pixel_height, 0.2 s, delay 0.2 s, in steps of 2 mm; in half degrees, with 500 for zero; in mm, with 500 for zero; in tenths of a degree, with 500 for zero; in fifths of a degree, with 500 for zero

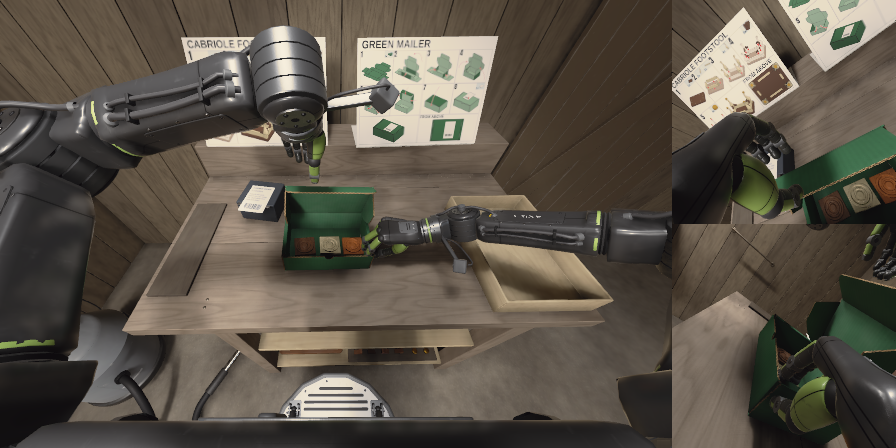R 92 487 324, -50 87 4, -86 -50 6, 4, tips 16 36 123, 23 54 125, 6 57 124, -11 43 56, -22 42 51. L -43 254 367, -1 99 11, 12 11 -99, 40, tips 15 -21 124, 21 -75 126, 4 -77 125, -13 -77 121, -28 -79 109. Base. Head 0 49. Camera 1404, 0 75 66, 100 0 0

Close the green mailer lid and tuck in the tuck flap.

R371253458500500496496t511537479i494475486m498481489r500500500l500500500 L313167575500500500504t500504500i501498500m500500500r500500500l500500500 B500500500 E500499
